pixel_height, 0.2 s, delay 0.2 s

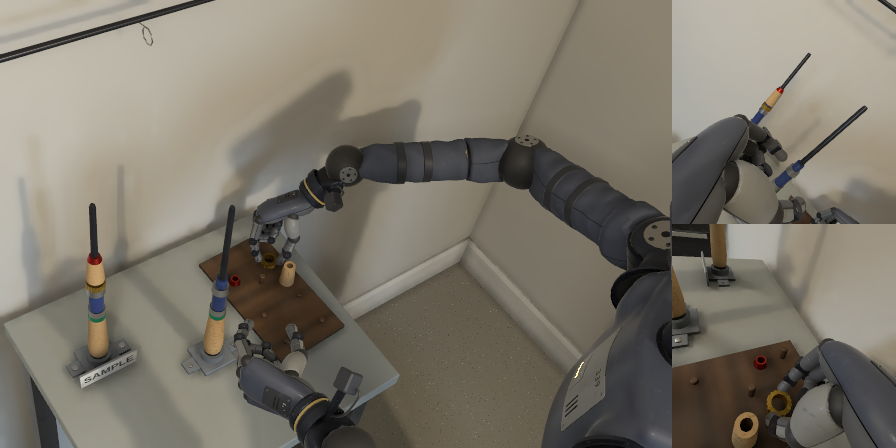R 107 1265 988, -3 92 -39, -100 0 6, 13, tips 15 26 124, 15 65 125, 7 44 69, -9 40 62, -21 39 56. L 94 1019 671, 1 25 97, 100 0 -1, 27, tips 15 -18 125, 15 -76 125, 6 -43 74, -10 -40 66, -21 -39 60. Camera 1303, 14 75 64, 98 -18 0

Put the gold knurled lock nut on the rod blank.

R268240108500508499487t500507498i501492498m500500496r499501497l500501497 L229342206500500500501t500500500i500499500m500500500r500500500l501500500
